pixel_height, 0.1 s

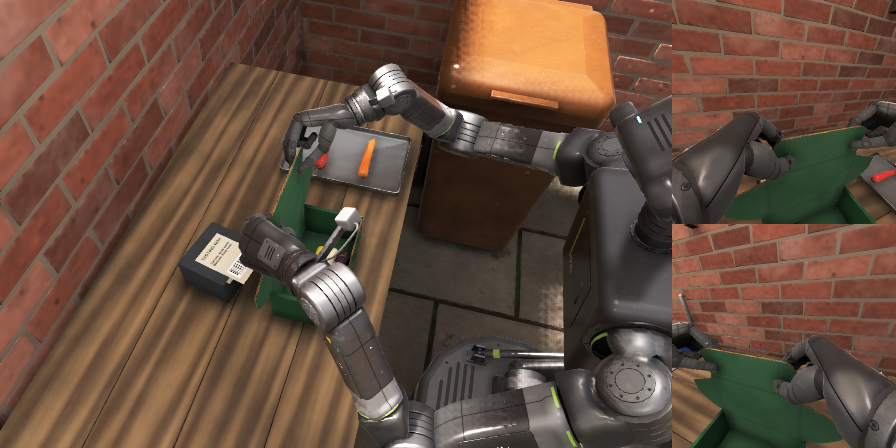R -49 684 641, -39 68 -62, -92 -32 23, 0, tips 16 38 124, 24 53 125, 6 50 124, -10 40 64, -21 40 58. L -85 682 501, -4 67 74, 92 32 -23, 0, tips 15 -37 124, 24 -52 126, 6 -51 124, -10 -40 65, -22 -39 58. Base. Camera 935, 3 80 60, 100 -3 0

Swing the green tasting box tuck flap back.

R296163252500500500500t501516494i498491497m499493497r500500497l501500498 L271224253500500500500t502483494i497511495m500503498r500500497l501500497
